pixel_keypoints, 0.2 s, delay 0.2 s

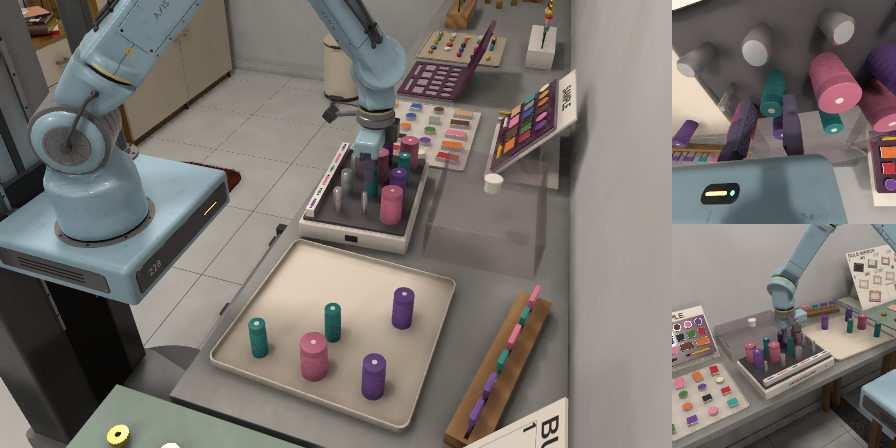R 72 -113 1013, 1 80 60, 27 -58 77, 33. Camera 633, 0 -79 -61

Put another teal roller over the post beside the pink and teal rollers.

R535286417529395419536372427
